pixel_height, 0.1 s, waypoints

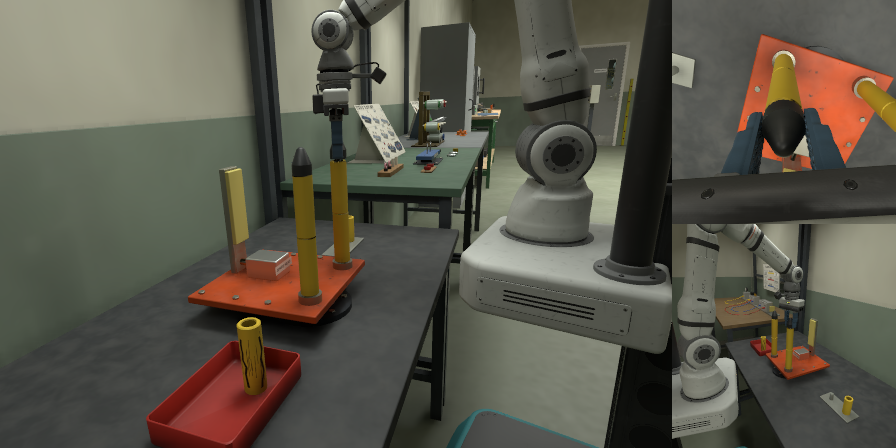R -1 96 855, 0 100 0, 2 0 -100, 32. Camera 409, -1 28 96, 100 4 0

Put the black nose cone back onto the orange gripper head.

R337152311500499500512
